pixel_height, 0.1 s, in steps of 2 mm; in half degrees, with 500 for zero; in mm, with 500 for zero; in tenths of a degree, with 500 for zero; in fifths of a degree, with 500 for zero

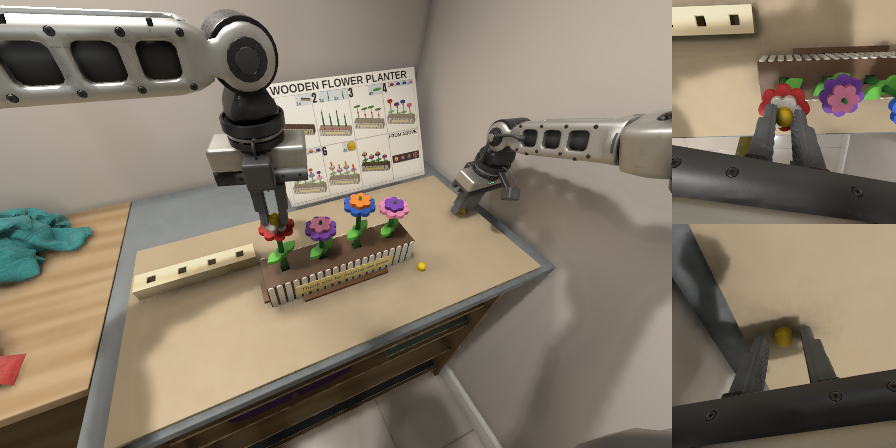R 322 439 516, -6 99 14, -93 0 -38, 34. L -93 267 296, 0 100 0, 99 0 13, 17. Base. Head -13 44. Camera 1285, 0 69 72, 100 0 0

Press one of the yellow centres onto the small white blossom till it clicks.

R462206423500500500466 L273214509500500500515 B500500500 E500500
